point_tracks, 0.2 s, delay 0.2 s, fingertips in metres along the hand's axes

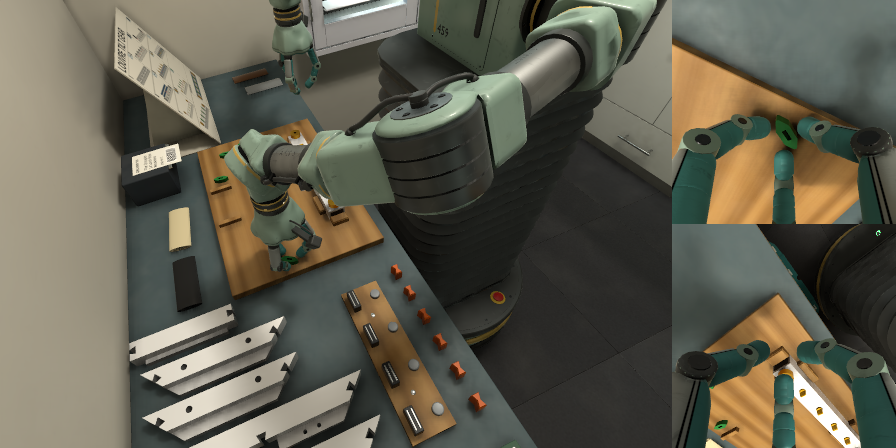R -93 -355 909, 8 64 77, 71 51 -49, 27, tips 0 -22 147, 18 11 146, -19 11 146. L -92 61 702, 9 64 77, -19 77 -61, 27, tips 0 22 146, 19 -11 146, -18 -11 146. Base. Camera 1368, -8 -64 -77
0: (290.1, 34.1, 0.816)
1: (292.3, 80.4, 0.920)
2: (304.6, 86.3, 0.897)
3 thumb: (0.000, -0.022, 0.147)
4 index: (0.018, 0.011, 0.146)
5 middle: (-0.019, 0.011, 0.146)
10: (274.8, 214.1, 0.609)
11: (284.6, 264.3, 0.687)
12: (291.1, 244.5, 0.716)
13 thumb: (0.000, 0.022, 0.146)
14 index: (0.019, -0.011, 0.146)
15 middle: (-0.018, -0.011, 0.146)
base: (0.000, 0.000, 0.000)

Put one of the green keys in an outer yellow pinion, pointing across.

0: (290.1, 34.1, 0.816)
1: (292.3, 80.3, 0.920)
2: (304.7, 86.2, 0.897)
3 thumb: (0.000, -0.022, 0.146)
4 index: (0.019, 0.011, 0.146)
10: (275.1, 215.1, 0.612)
11: (285.2, 263.9, 0.691)
12: (290.9, 246.4, 0.717)
13 thumb: (0.000, 0.017, 0.146)
14 index: (0.015, -0.009, 0.146)
15 middle: (-0.014, -0.009, 0.146)
